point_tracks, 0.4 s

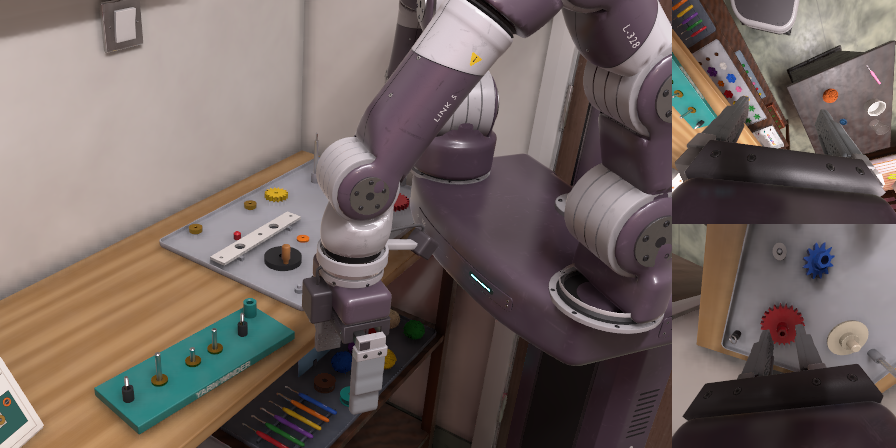R 125 -100 1580, -5 88 47, -100 -4 -3, 33. L 9 154 774, -5 87 48, 36 47 -81, 94. Base. Camera 743, 5 -87 -48
0: (397.3, 125.4, 1.524)
1: (404.1, 177.6, 1.581)
2: (380.0, 176.5, 1.580)
10: (350.1, 272.7, 0.716)
11: (364.5, 402.5, 0.728)
12: (325.4, 335.4, 0.820)
base: (0.000, 0.000, 0.000)

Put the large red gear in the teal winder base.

0: (397.6, 129.3, 1.528)
1: (404.5, 181.0, 1.587)
2: (380.5, 180.0, 1.585)
10: (350.0, 273.7, 0.715)
11: (364.4, 403.6, 0.727)
12: (325.3, 336.2, 0.819)
